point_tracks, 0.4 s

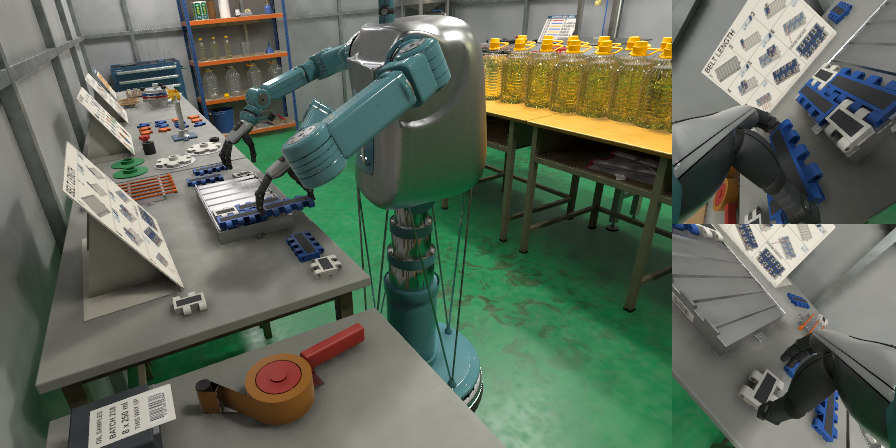R -324 -212 1551, 8 90 43, -82 31 -48, 72, tips 16 3 124, 21 90 126, 4 90 125. L -123 -48 1101, 9 93 35, 91 -22 36, 96, tips 15 22 118, 21 -109 121, 5 -108 125. Base. Camera 1365, -8 -90 -43
0: (234.0, 126.4, 1.499)
1: (252.5, 157.9, 1.573)
2: (227.7, 164.5, 1.528)
3: (0.016, 0.003, 0.124)
4: (0.021, 0.090, 0.126)
5: (0.004, 0.090, 0.125)
10: (278.1, 154.5, 1.059)
11: (306.6, 198.5, 1.122)
12: (261.4, 208.2, 1.080)
13: (0.015, 0.022, 0.118)
14: (0.021, -0.109, 0.121)
15: (0.005, -0.108, 0.125)
base: (0.000, 0.000, 0.000)

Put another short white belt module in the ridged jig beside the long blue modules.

0: (234.4, 128.4, 1.503)
1: (252.8, 159.7, 1.577)
2: (228.1, 166.3, 1.532)
4: (0.021, 0.089, 0.126)
5: (0.004, 0.089, 0.125)
10: (254.8, 147.5, 1.124)
11: (283.4, 189.3, 1.186)
12: (239.9, 198.4, 1.144)
13: (0.014, 0.018, 0.119)
14: (0.021, -0.104, 0.123)
15: (0.005, -0.102, 0.126)
